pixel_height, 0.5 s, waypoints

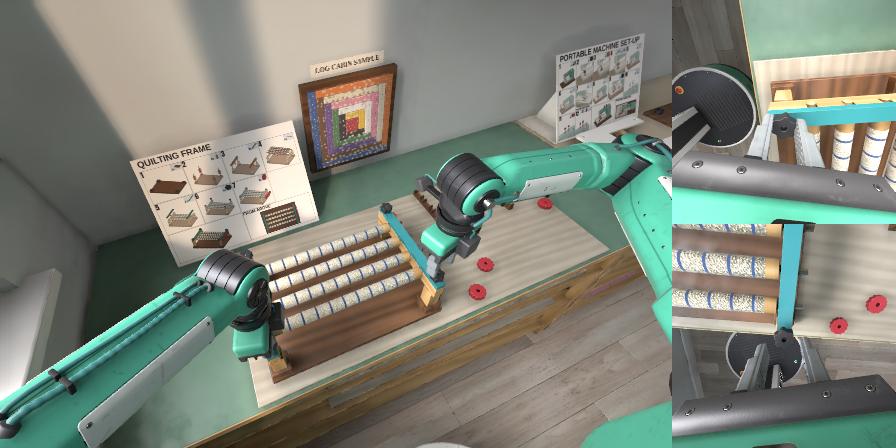R 181 522 350, 0 100 0, 80 0 60, 38. L -152 555 213, 0 100 0, -13 0 99, 26. Base. Camera 709, -4 75 67, 100 5 0

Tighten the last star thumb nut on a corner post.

R437272155500500501500 L267342155500500500474 B500500500
